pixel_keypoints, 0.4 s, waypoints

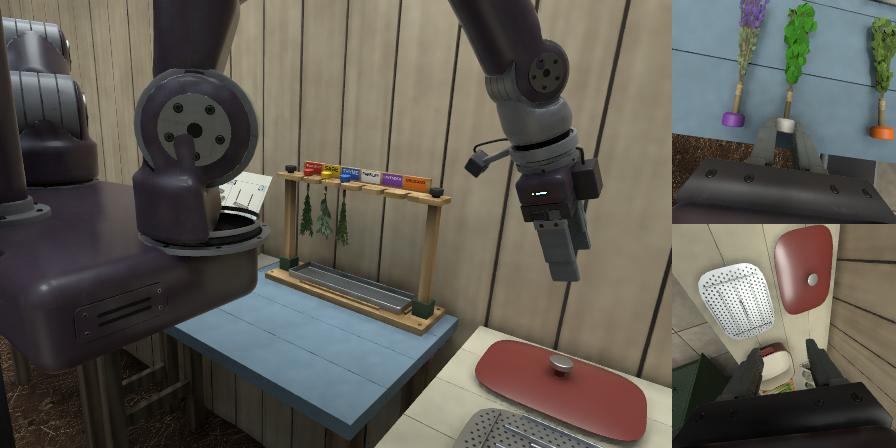R 286 38 512, 38 87 30, 57 -48 66, 60. L -615 123 1104, 21 80 56, 80 19 -57, 25. Base. Camera 1277, 5 -96 -26

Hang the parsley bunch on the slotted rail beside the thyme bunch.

R709411500 L241501493270557496263553492 B500500500
